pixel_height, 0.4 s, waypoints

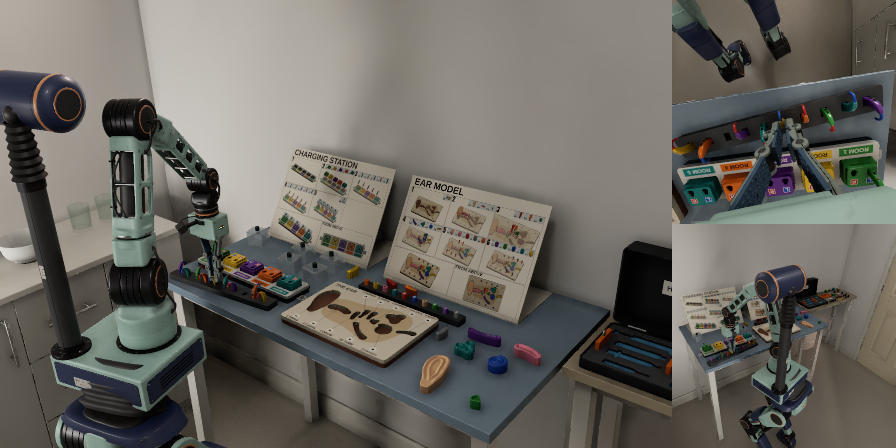R -386 886 1731, 0 100 0, -82 0 58, 8. Base. Camera 935, -2 40 92, 100 5 0

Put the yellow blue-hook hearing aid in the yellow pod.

R213262081500512500492
